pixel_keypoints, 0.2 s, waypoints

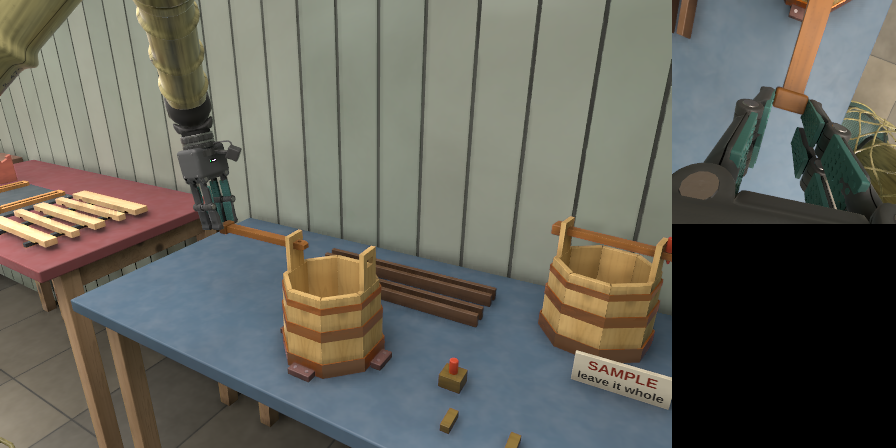R -241 -13 994, 19 95 26, -53 32 -79, 29. Camera 563, -3 -93 -37

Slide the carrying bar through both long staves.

R375406489397488485383497493
